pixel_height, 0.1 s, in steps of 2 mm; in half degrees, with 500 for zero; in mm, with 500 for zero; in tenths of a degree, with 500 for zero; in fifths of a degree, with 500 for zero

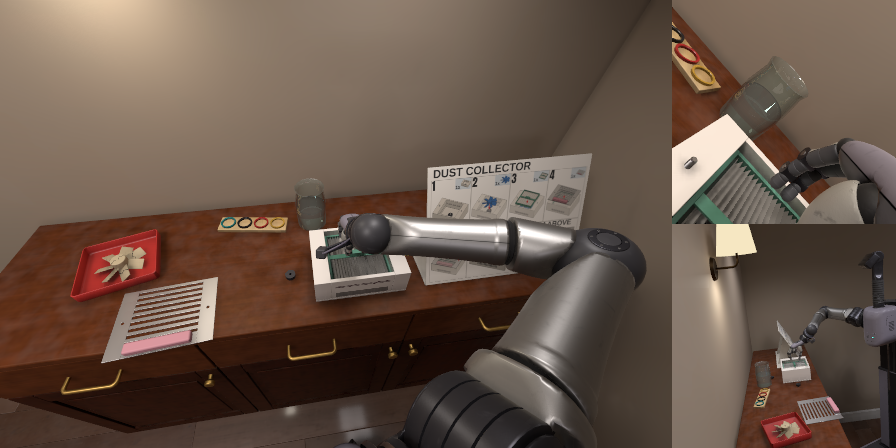R 22 504 428, -7 99 13, -13 -14 98, 39, tips 12 14 104, 19 65 106, 5 65 105, -8 34 54. Base. Head -33 46. Camera 1486, 0 72 70, 100 0 0

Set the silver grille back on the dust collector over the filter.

R320248496522499510501t500500500i500500500m500500500r500500501 B500500500
